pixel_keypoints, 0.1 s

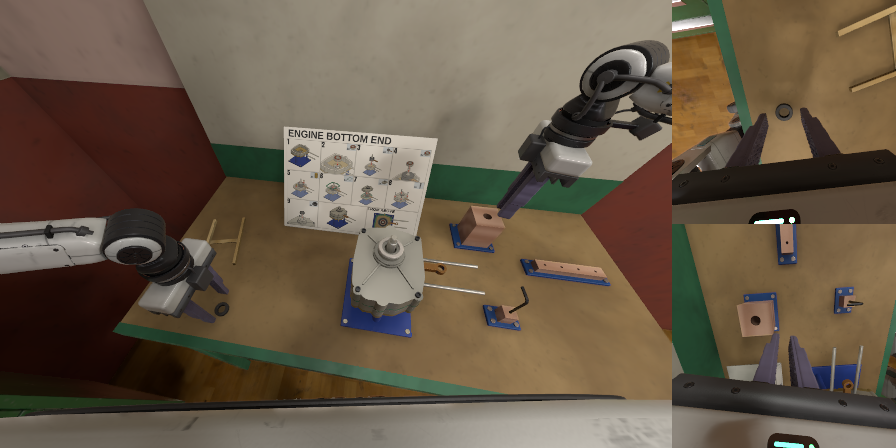R 374 -34 493, 0 64 77, -36 72 -60, 16. L -274 181 508, 0 63 78, 15 -77 62, 54. Base. Camera 550, 0 -63 -77

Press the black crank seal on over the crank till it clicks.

R713407518672466515673483516 L352583499387594499371642499 B500500500
